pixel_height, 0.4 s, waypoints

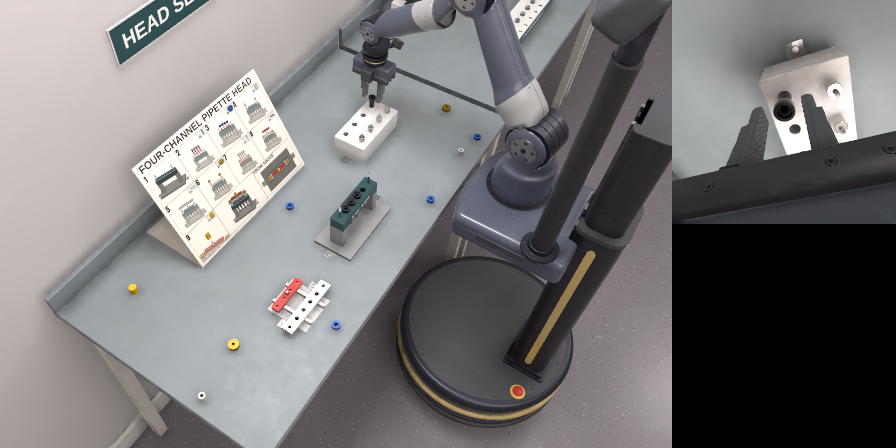R 110 1161 1351, 0 100 1, 84 0 -55, 36. Base. Camera 1262, 0 79 61, 100 -1 0

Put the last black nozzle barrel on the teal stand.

R371095096500500500480
